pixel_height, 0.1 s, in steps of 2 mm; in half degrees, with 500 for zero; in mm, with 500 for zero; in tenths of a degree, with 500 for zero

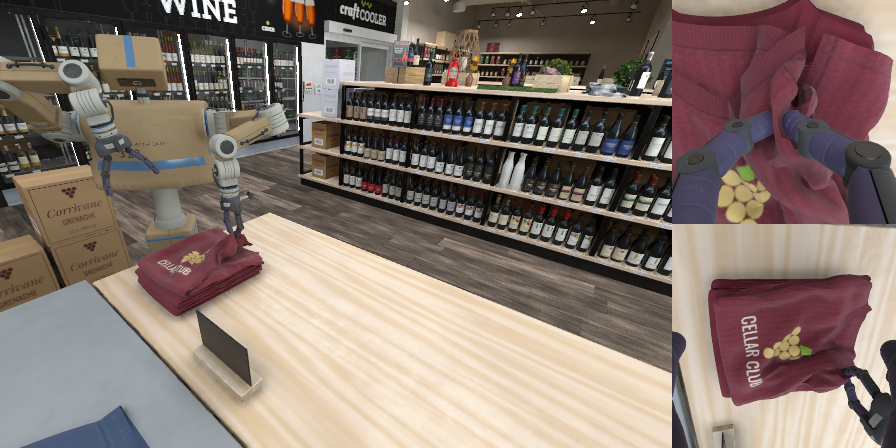R -625 327 947, 15 97 18, 60 -24 77, 126, tips 0 -74 146, 0 74 147. L -339 526 981, 0 100 0, 79 0 -62, 0, tips 0 6 147, 0 -11 148. Base. Camera 1469, 1 44 90, 100 -3 0

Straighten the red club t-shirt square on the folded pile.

R132179571i500500500 L234231476500500500499t500469480i500545468 B500500500
